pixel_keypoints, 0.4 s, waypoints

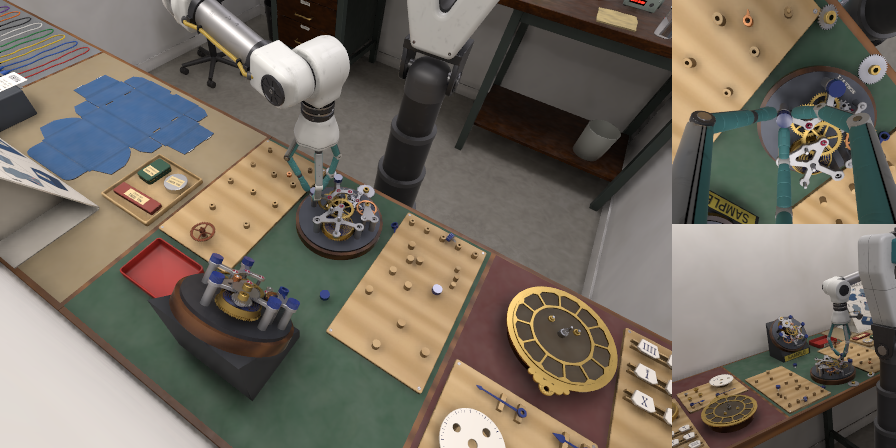R -48 -75 823, -7 61 79, 93 33 -16, 21, tips 0 -17 198, 14 9 199, -14 8 199. Camera 1547, 8 -61 -79

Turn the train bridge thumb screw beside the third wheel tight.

R479385499467449490488446507t500500501i501500500m498501500
